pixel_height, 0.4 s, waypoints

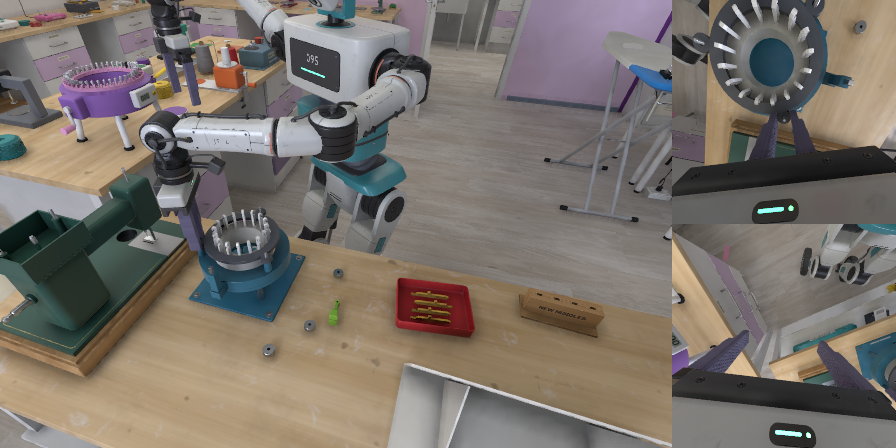R -447 382 1062, 0 100 0, 66 0 -75, 128. L -304 536 582, -1 100 0, 11 0 -99, 24. Base. Camera 685, 1 64 77, 100 -2 0

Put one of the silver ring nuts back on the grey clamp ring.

R185093303 L193228183500499500512 B500500500
